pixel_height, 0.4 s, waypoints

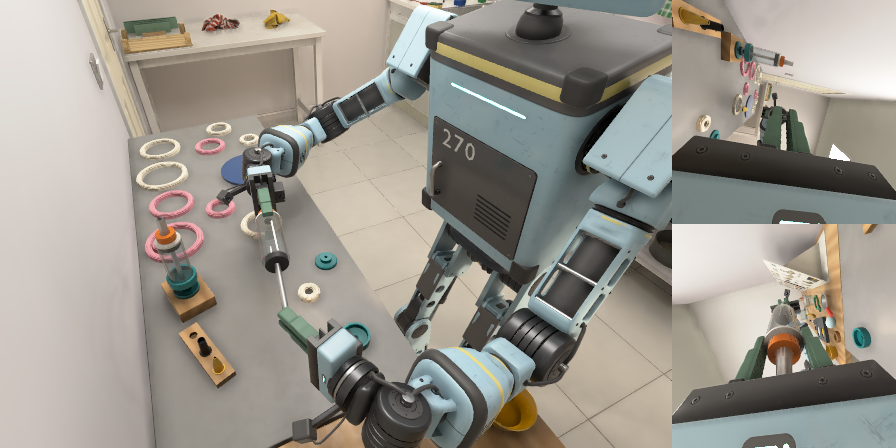R -132 489 575, 26 0 -97, 0 100 0, 48. L -73 488 349, -69 0 72, 0 -100 0, 8. Base. Camera 699, 0 65 76, 100 0 0

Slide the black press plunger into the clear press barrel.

R268222209500500500494 L281289212500500500492 B500500500
